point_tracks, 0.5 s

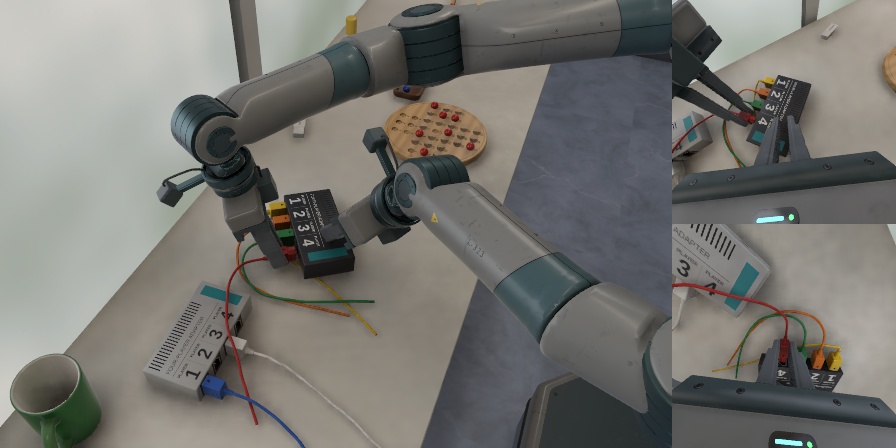R -92 46 915, 25 62 74, -22 -71 67, 16. L -2 8 918, -44 20 87, 74 -48 48, 14. Camera 722, 0 -69 -72
0: (247.4, 202.3, 0.826)
1: (277.3, 261.3, 0.903)
2: (273.9, 244.1, 0.927)
10: (372.1, 211.5, 0.813)
11: (341.8, 223.1, 0.926)
12: (325.6, 233.7, 0.909)

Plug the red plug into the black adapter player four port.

0: (244.4, 202.8, 0.830)
1: (273.9, 257.7, 0.912)
2: (272.0, 248.1, 0.926)
10: (368.6, 219.8, 0.827)
11: (340.9, 231.2, 0.941)
12: (325.0, 242.0, 0.925)
